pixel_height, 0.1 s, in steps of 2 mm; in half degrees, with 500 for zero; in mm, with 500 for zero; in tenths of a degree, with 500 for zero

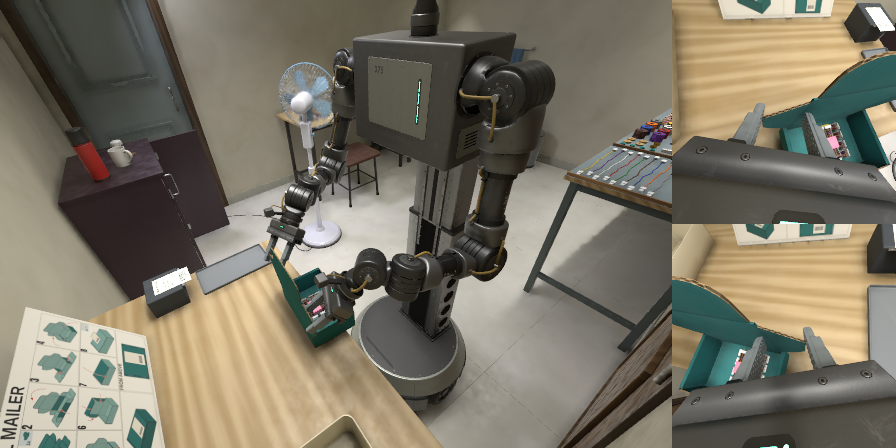R -239 625 671, -42 69 -59, -81 2 59, 52. L -112 626 457, -72 69 -9, -13 -1 99, 53. Base. Camera 1584, -5 60 80, 100 8 0

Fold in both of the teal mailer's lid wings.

R276260479500517500499 L312315480499483500499 B500500500
